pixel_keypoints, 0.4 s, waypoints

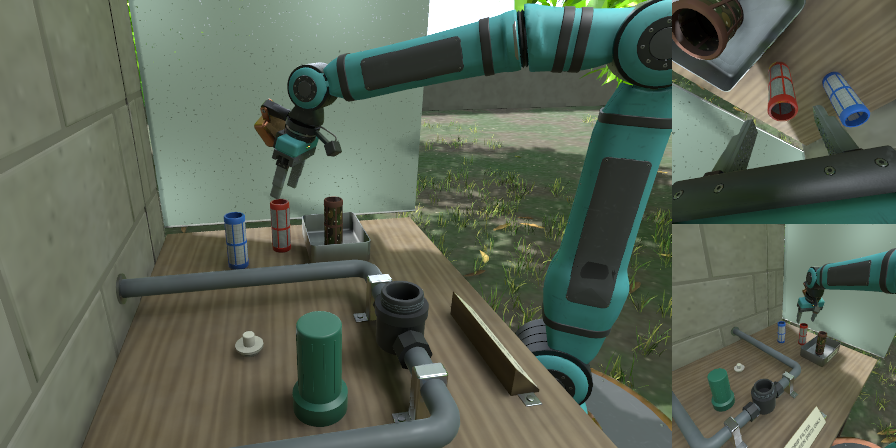R -110 -80 972, -31 82 47, -36 36 -86, 68. Camera 452, 0 -92 -38

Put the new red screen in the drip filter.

R456407533
